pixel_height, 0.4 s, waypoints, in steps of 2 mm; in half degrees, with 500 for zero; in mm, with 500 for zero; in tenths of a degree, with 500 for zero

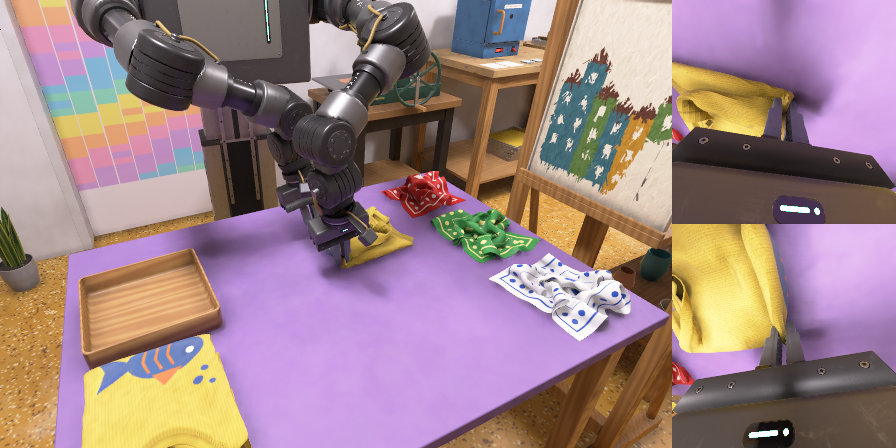R -50 516 828, 23 97 -4, -87 18 -46, 7. L 10 516 712, 6 96 26, -89 17 -42, 8. Base. Camera 1335, 0 52 85, 100 0 0

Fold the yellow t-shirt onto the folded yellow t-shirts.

R315228408500500501498 L342257408500500500499 B500500500
